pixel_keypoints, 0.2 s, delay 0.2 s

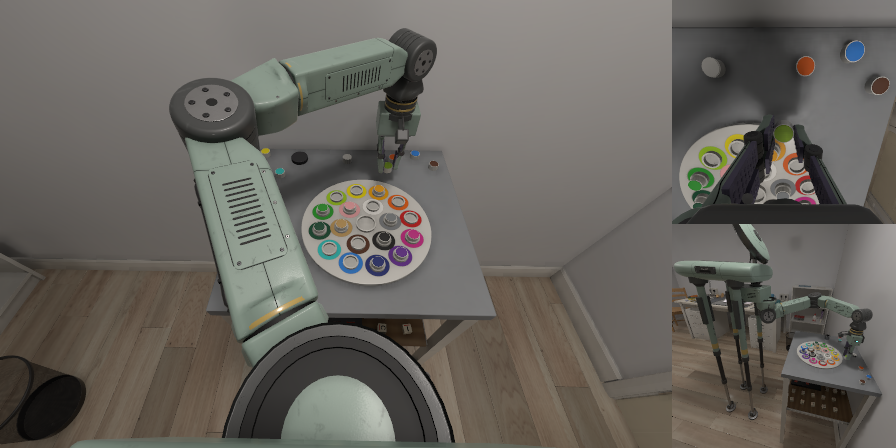R 132 -156 690, 0 60 80, 100 2 -1, 24. Base. Head 1 53. Camera 1324, 0 -60 -80

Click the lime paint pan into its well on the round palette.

R519363451511427457520427457 B500500500 E499500
